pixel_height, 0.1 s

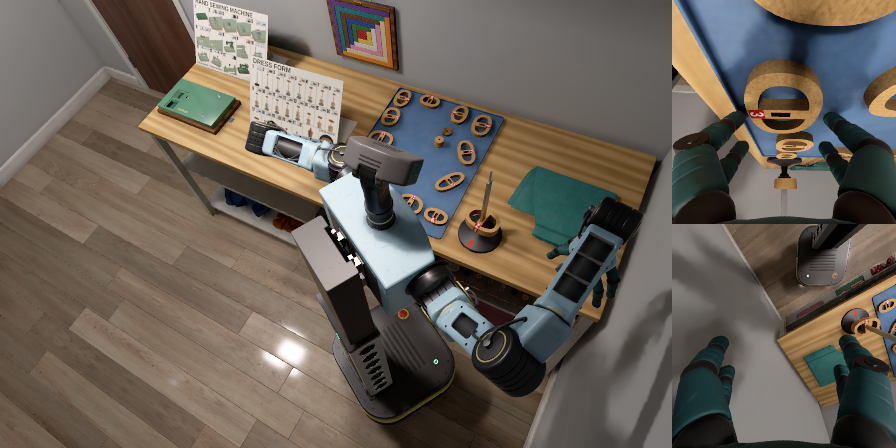R 358 1013 433, 0 100 0, -49 0 87, 112, tips 19 -66 131, 19 66 131, -19 66 131, -19 -66 131. L -93 1463 982, 52 81 -27, 46 0 89, 81, tips 19 49 131, 19 -48 131, -19 -48 131, -19 48 131. Base. Camera 1504, -14 85 51, 99 16 0

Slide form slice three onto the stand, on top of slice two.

R579272492 L376192040500500500501t500500500i500499500m500499500r500501500 B500500500
